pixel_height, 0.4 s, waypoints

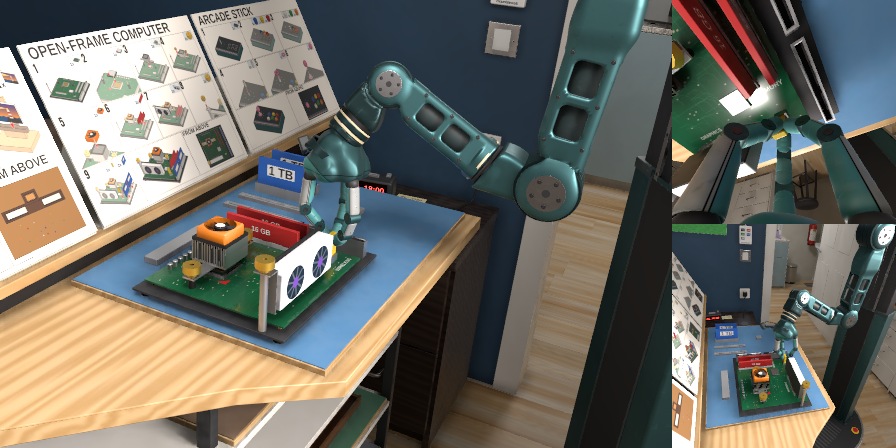R 32 487 1036, 2 100 -8, 100 -1 8, 4, tips 0 -10 152, 7 4 151, -11 6 152. Base. Camera 563, 3 41 91, 100 -7 0

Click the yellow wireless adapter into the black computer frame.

R332231078500500500505t500497500i502501500m497502500 B500500500
